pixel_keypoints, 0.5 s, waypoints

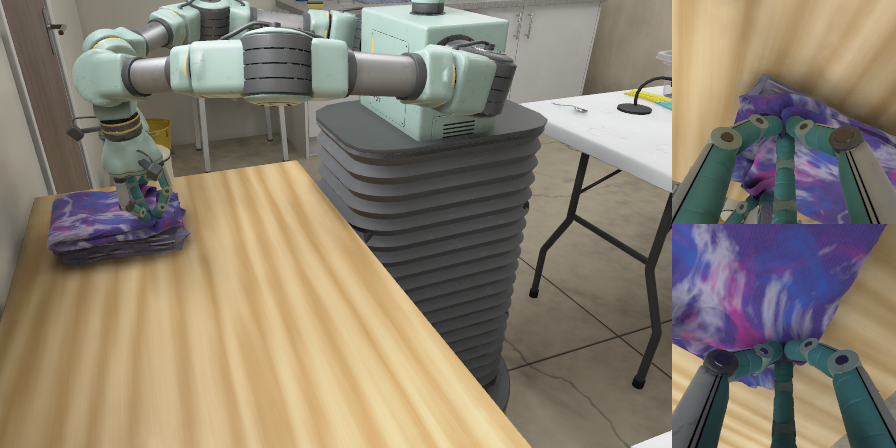R -394 -79 1032, 4 94 35, -28 -33 90, 5, tips 0 -10 146, 9 4 146, -10 5 148. L -328 -22 923, 5 81 58, -31 57 -76, 5, tips 0 10 147, 9 -5 147, -10 -4 147. Base. Camera 509, 0 -87 -49

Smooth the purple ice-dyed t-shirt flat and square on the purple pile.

R287346500298440503299436497t500504499i496499499m507496495 L294386499310482501316474497t500496499i493504496m505501498 B500500500
